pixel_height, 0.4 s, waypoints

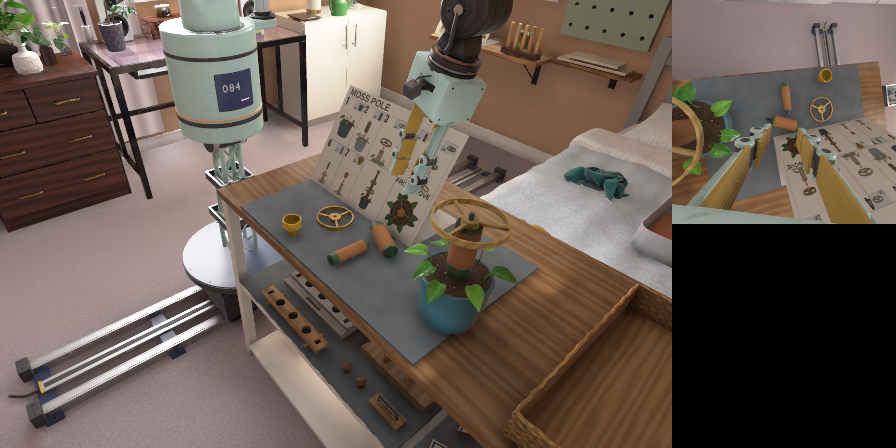R 157 457 791, -20 97 13, -36 -19 91, 51. Camera 698, 1 60 80, 100 -2 0

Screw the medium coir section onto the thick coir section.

R405188197518437495500
